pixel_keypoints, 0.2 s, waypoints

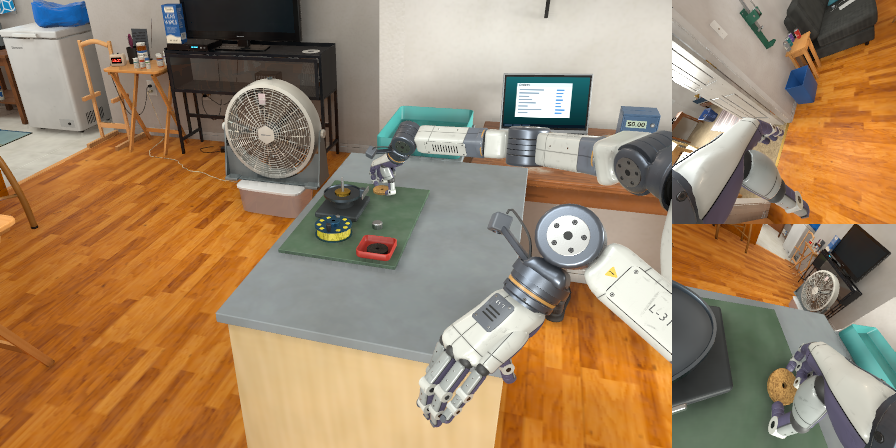R 137 -97 1690, 4 88 47, -45 -41 80, 31, tips 15 15 110, 16 78 110, 6 43 68, -10 40 61, -21 41 55. L 162 201 692, 4 88 47, 93 -20 30, 96, tips 15 12 123, 21 -106 124, 4 -106 125, -13 -107 122, -28 -104 102. Base. Camera 729, -4 -88 -47

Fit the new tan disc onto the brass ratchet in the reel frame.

R545395501548454505541447497t500503500i500498499m500500498r500501497l500500498 L638624501 B500500500
